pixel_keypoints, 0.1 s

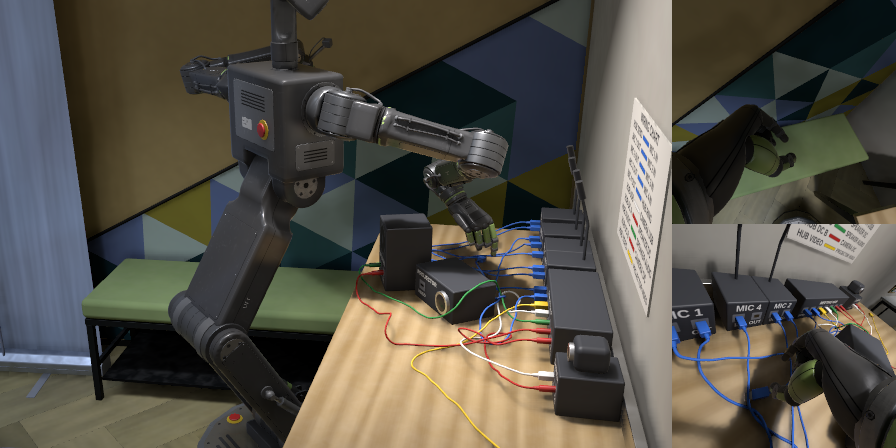R 377 62 1957, 28 89 37, 46 22 -86, 24, tips 15 20 124, 15 75 125, 7 44 74, -10 40 66, -21 39 60. L -7 -365 2428, 50 86 8, -8 13 -99, 10, tips 15 -29 124, 15 -64 125, 6 -44 74, -10 -41 66, -21 -39 60. Base. Camera 794, 0 -94 -35

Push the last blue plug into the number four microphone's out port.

R639472501642533500652537504t500504500i500495500m500500500r500500500l499500499 L478275500496325502497325498t500500500i500500500m499500500r500500500l500500500
